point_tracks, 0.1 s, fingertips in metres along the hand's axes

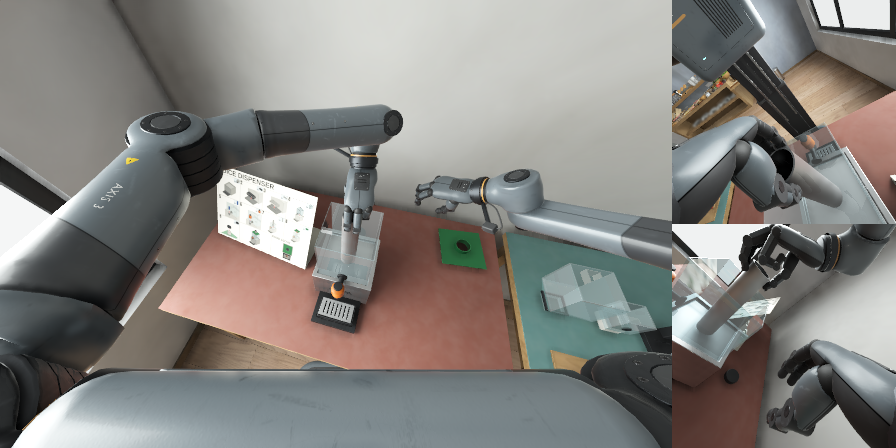R 273 -56 676, -7 29 96, -86 -51 10, 44, tips 16 16 124, 26 77 125, 6 77 125, -13 40 66. L 41 -15 600, 0 57 82, 6 -82 57, 43, tips 17 -16 124, 26 -75 125, 6 -75 125, -14 -43 56. Base. Head 0 55. Camera 841, 0 -57 -82
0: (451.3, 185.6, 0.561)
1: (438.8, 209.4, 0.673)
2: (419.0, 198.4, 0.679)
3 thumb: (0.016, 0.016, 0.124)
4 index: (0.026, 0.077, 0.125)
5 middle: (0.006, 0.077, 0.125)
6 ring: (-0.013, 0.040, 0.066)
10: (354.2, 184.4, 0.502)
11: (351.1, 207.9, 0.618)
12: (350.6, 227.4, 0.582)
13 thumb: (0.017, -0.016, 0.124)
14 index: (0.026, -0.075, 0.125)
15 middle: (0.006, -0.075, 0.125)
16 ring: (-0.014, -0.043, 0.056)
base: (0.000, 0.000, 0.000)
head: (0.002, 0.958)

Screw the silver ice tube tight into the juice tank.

0: (451.2, 185.6, 0.561)
1: (438.7, 209.4, 0.673)
2: (418.9, 198.4, 0.679)
6 ring: (-0.013, 0.041, 0.066)
10: (354.3, 184.0, 0.501)
11: (349.9, 207.5, 0.617)
12: (352.1, 227.3, 0.581)
13 thumb: (0.017, -0.015, 0.124)
14 index: (0.026, -0.076, 0.125)
15 middle: (0.006, -0.076, 0.125)
16 ring: (-0.013, -0.042, 0.057)
